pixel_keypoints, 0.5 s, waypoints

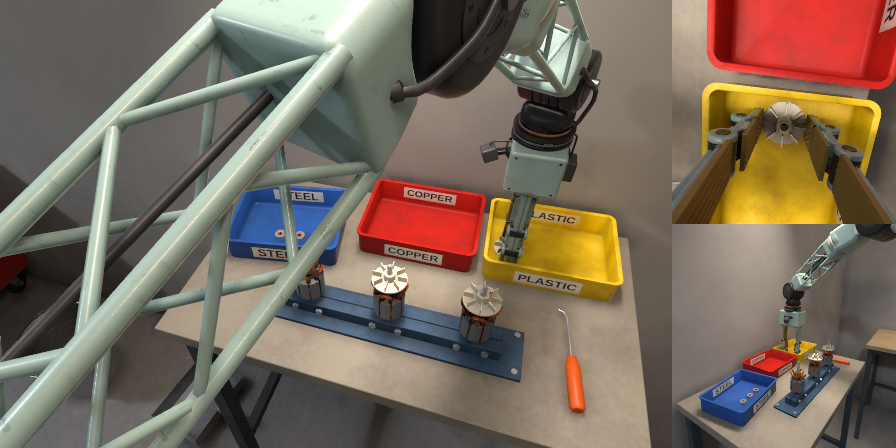R 333 33 900, 6 71 70, 33 -67 66, 54. Base. Camera 701, -6 -72 -69

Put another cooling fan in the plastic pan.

R687452499671548495675501504 B500500500
